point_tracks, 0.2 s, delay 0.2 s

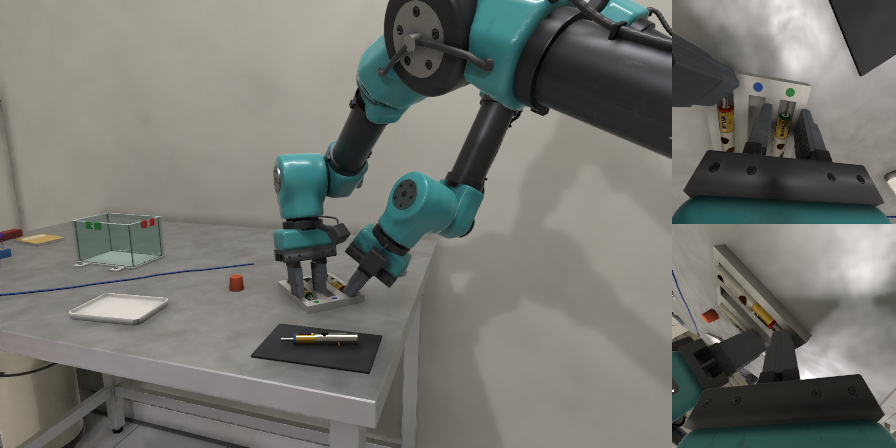R 30 108 747, -55 76 35, 77 62 -11, 0. L -48 109 744, 9 99 5, -89 10 -45, 30. Camera 293, 0 -98 -21
0: (394.0, 233.7, 0.705)
1: (347.9, 281.5, 0.748)
2: (356.9, 288.8, 0.746)
10: (301.3, 217.1, 0.738)
11: (294.0, 288.4, 0.733)
12: (320.5, 283.6, 0.756)

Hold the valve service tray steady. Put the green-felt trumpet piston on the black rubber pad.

0: (393.7, 235.4, 0.706)
1: (347.9, 283.2, 0.749)
2: (356.9, 290.5, 0.746)
10: (301.4, 218.2, 0.738)
11: (302.2, 288.0, 0.740)
12: (312.8, 286.1, 0.749)
